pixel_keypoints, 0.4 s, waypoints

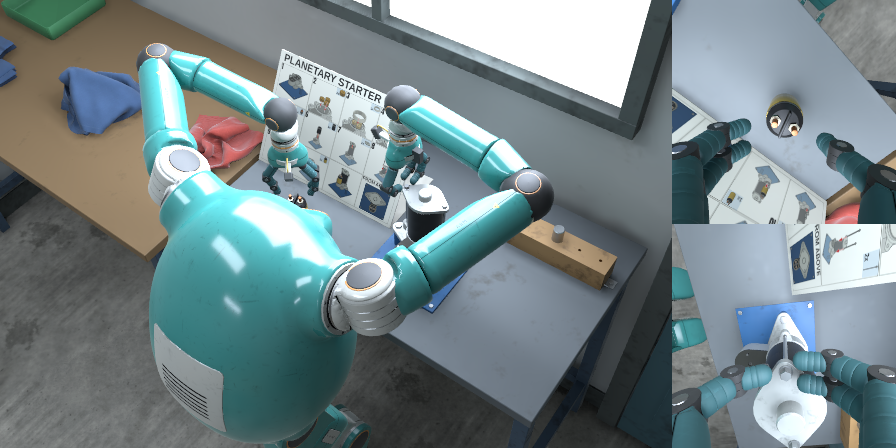R 145 -81 1655, 7 63 78, 66 -62 43, 19, tips 0 -19 129, 12 16 130, -12 18 131. L -99 -85 1811, 8 62 78, -100 7 4, 62, tips 0 40 146, 12 -39 147, -12 -39 147. Base. Camera 1465, -8 -63 -78

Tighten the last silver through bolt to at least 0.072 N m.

R566379498560448497573429499t500499500i500501500m500500500 L451392500439447500475443500t500500500i500500500m500499500 B500500500
